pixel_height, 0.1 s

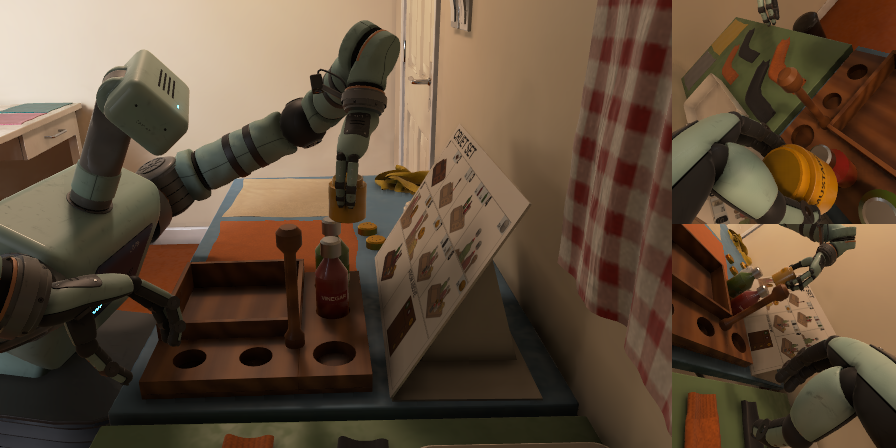R -188 311 461, 40 91 8, 63 -33 70, 40, tips 13 13 104, 18 66 105, 4 65 105. L 10 268 806, -7 98 19, 12 -18 98, 50, tips 12 -7 105, 17 -69 105, 3 -70 105. Base. Camera 482, -1 37 93, 100 2 0

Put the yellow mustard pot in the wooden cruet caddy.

R145352172500500500499t500500500i500500500m500500500 L343199213500509500485t501481498i500513498m500507499 B500500500
